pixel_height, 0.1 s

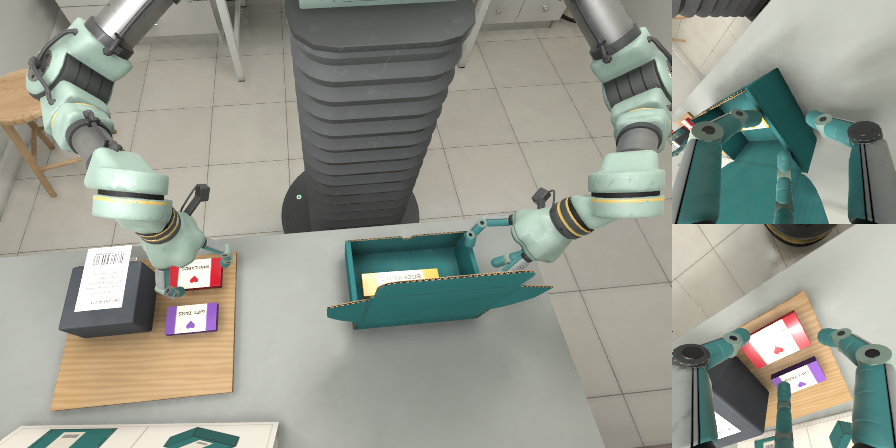R -249 627 242, 0 100 0, 60 0 -80, 86, tips 0 -51 147, 44 25 146, -44 26 147. L 275 620 251, -48 88 -5, 87 48 9, 58, tips 0 37 146, 32 -18 146, -32 -18 146. Base. Camera 697, 1 89 46, 100 -1 0

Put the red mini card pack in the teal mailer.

R195264069500500500501t500501499i500500500m500500500 L483260071500500498499t500500500i499503500m500501501 B500500500
